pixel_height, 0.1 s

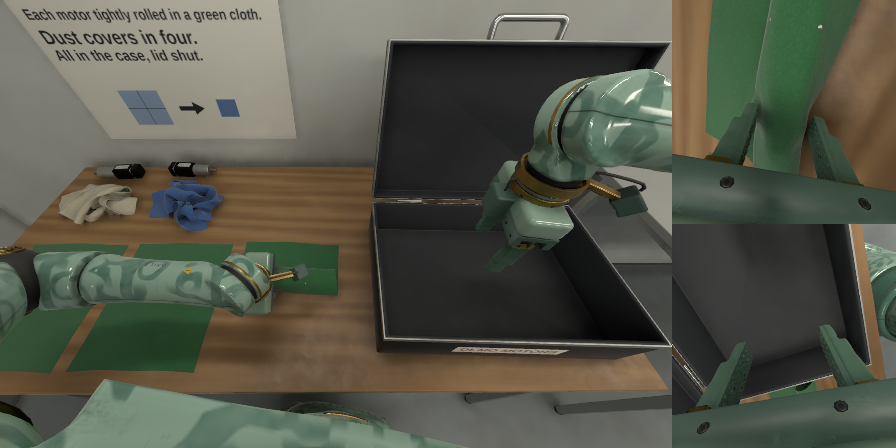R 244 335 226, 0 100 1, -15 1 -99, 66. L -148 535 258, -1 89 46, 0 46 -89, 49. Base. Head 8 52. Camera 569, 0 78 62, 100 0 0

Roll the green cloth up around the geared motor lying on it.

R489243234 L271280029499501500496 B500500500 E499500
